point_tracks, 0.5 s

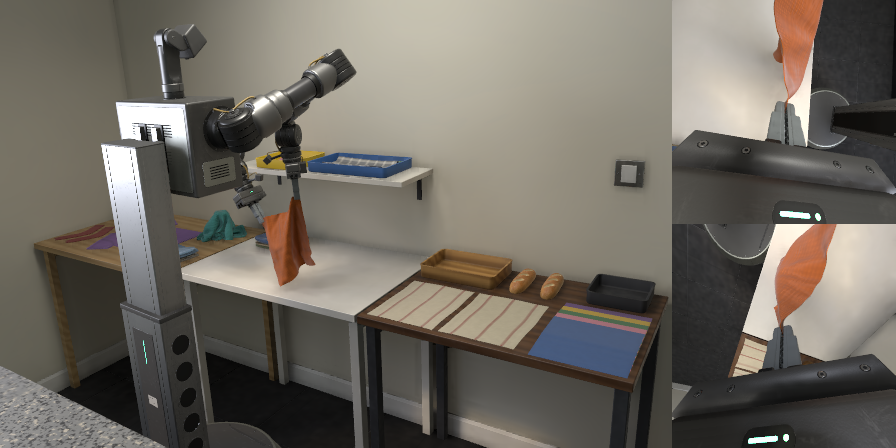R -134 -97 2077, 11 95 29, -7 -29 96, 2. L -269 -16 2217, 49 87 -6, -66 32 -68, 2. Base. Camera 1645, -6 -96 -29
0: (291.2, 160.3, 2.042)
1: (296.0, 195.5, 2.067)
2: (295.9, 193.9, 2.088)
10: (245.4, 190.3, 2.225)
11: (259.0, 219.7, 2.210)
12: (263.5, 217.8, 2.225)
base: (0.000, 0.000, 0.000)

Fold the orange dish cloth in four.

0: (293.7, 167.4, 2.024)
1: (296.1, 202.9, 2.049)
2: (298.0, 201.4, 2.068)
10: (246.1, 184.7, 2.203)
11: (257.1, 216.0, 2.202)
12: (261.4, 214.2, 2.216)
